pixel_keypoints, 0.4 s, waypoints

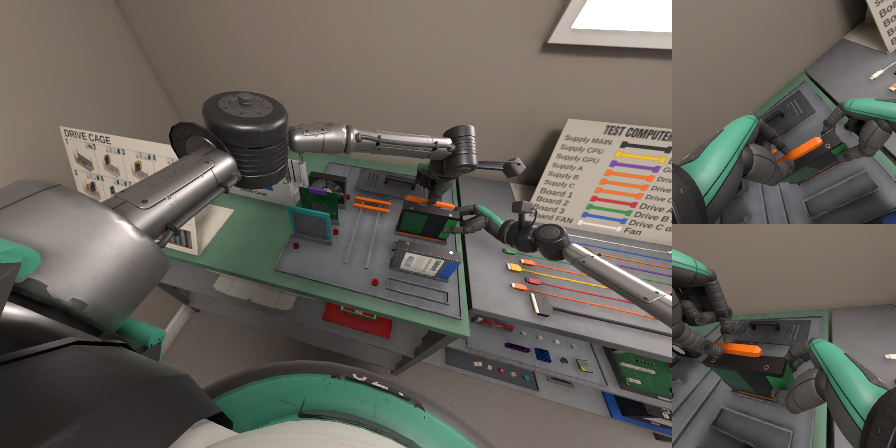R 316 2 636, -73 26 63, 27 -73 62, 20, tips 15 29 124, 24 64 125, 6 65 126, -10 43 56, -22 41 51. L 248 -64 586, -1 67 74, -27 72 -64, 1, tips 15 -36 124, 16 -58 126, 7 -45 63, -10 -42 56, -22 -41 51. Base. Head 17 49. Camera 563, -1 -64 -77

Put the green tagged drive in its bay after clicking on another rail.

R659481500610505508609495493t505526491i498489497m500487494r500499500l501499501 L616407504598469509598463500t501490497i502512496m500500500r500499500l500500500 B500500500 E500499
